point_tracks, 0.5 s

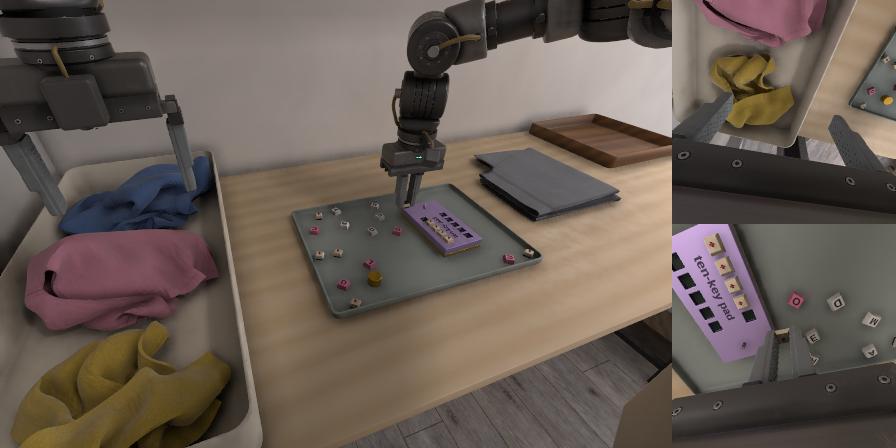R 143 -48 670, -2 81 59, -95 17 -26, 14. L -216 -36 335, -1 81 59, 91 -23 34, 110. Camera 423, 1 -81 -59
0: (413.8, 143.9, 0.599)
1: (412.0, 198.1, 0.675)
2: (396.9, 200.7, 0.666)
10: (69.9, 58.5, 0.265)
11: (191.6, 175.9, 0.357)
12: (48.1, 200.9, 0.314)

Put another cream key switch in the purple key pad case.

0: (436.7, 151.3, 0.599)
1: (429.3, 205.0, 0.674)
2: (421.1, 207.0, 0.667)
10: (69.6, 58.6, 0.265)
11: (191.4, 176.0, 0.357)
12: (47.8, 200.9, 0.314)
